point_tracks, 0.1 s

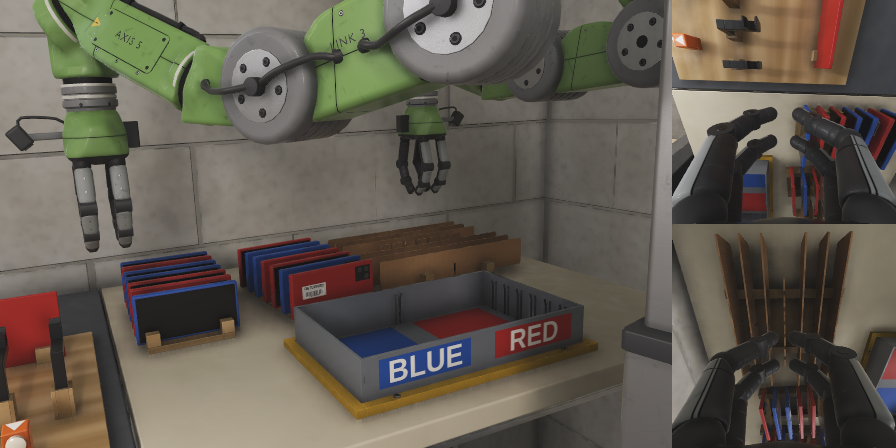R 165 -73 1117, 4 98 20, 45 16 -88, 10, tips 18 -13 147, 18 13 147, -18 13 147, -18 -13 147. L -276 14 709, 4 98 20, -43 -16 89, 16, tips 18 16 147, 18 -16 146, -18 -16 146, -18 16 146. Base. Camera 317, -4 -98 -20
0: (421.1, 120.8, 1.093)
1: (417.3, 183.9, 1.130)
2: (426.5, 185.5, 1.104)
3: (0.018, -0.013, 0.147)
4: (0.018, 0.013, 0.147)
5: (-0.018, 0.013, 0.147)
6: (-0.018, -0.013, 0.147)
10: (93.8, 134.3, 0.685)
11: (105.2, 231.9, 0.725)
12: (107.6, 237.1, 0.693)
13: (0.018, 0.016, 0.147)
14: (0.018, -0.016, 0.146)
15: (-0.018, -0.016, 0.146)
16: (-0.018, 0.016, 0.146)
base: (0.000, 0.000, 0.000)

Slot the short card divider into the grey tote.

0: (419.6, 121.8, 1.097)
1: (416.0, 184.7, 1.133)
2: (425.2, 186.3, 1.107)
5: (-0.018, 0.014, 0.147)
6: (-0.018, -0.014, 0.147)
10: (93.5, 135.6, 0.689)
11: (104.8, 232.7, 0.729)
12: (107.3, 237.9, 0.696)
13: (0.018, 0.015, 0.146)
14: (0.018, -0.015, 0.147)
15: (-0.018, -0.015, 0.147)
16: (-0.018, 0.015, 0.147)
